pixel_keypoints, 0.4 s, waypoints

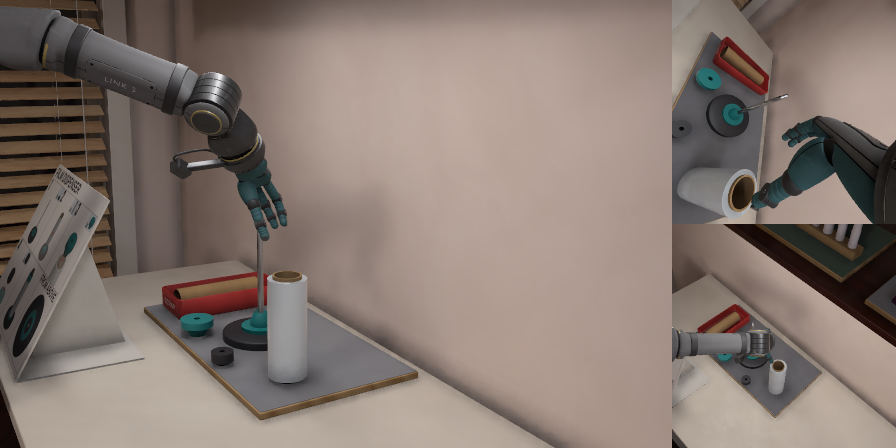R -96 4 1086, 32 94 16, 13 -21 97, 75, tips 13 -5 105, 18 83 106, 3 83 105. Base. Camera 1241, 1 -98 -22

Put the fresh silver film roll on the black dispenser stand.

R419411479438539478457518475t500500500i500500500m500500500 B500500500
